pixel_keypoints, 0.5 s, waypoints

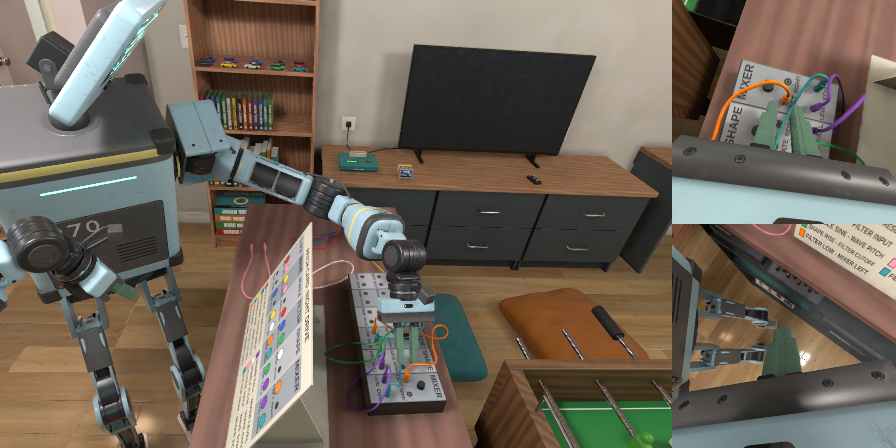R -414 136 823, 28 50 82, 77 39 -50, 0. L 147 275 854, 2 100 -8, -99 1 -13, 17. Base. Camera 781, 7 -83 -55

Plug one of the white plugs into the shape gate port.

R247563501290595502297605499 L571548453560633488578631489 B500500500
